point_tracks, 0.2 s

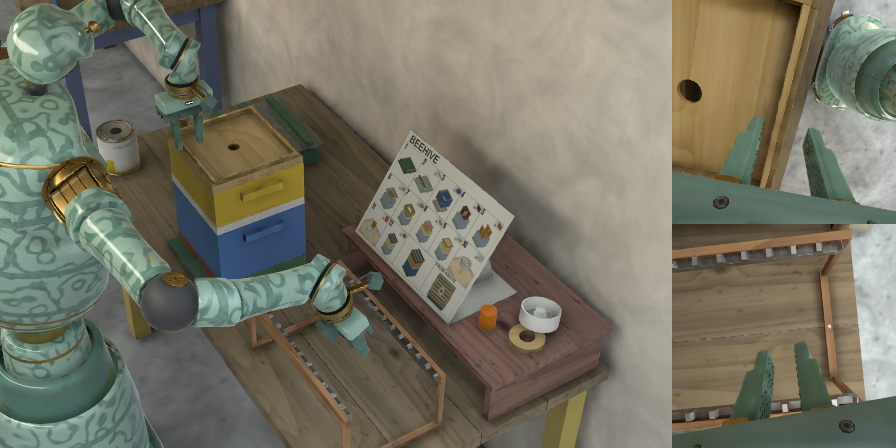R 41 225 1992, 32 61 73, 61 46 -65, 20. L -311 -177 2267, 0 77 63, -86 33 -40, 37. Base. Camera 1664, 0 -77 -64
0: (336.3, 308.2, 1.905)
1: (350.2, 338.1, 2.006)
2: (363.7, 349.6, 1.979)
10: (182.5, 90.7, 2.191)
11: (175.5, 143.1, 2.256)
12: (200.0, 135.0, 2.278)
base: (0.000, 0.000, 0.000)

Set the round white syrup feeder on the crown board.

0: (336.3, 308.2, 1.905)
1: (350.2, 338.0, 2.006)
2: (363.7, 349.6, 1.979)
base: (0.006, -0.018, 0.029)
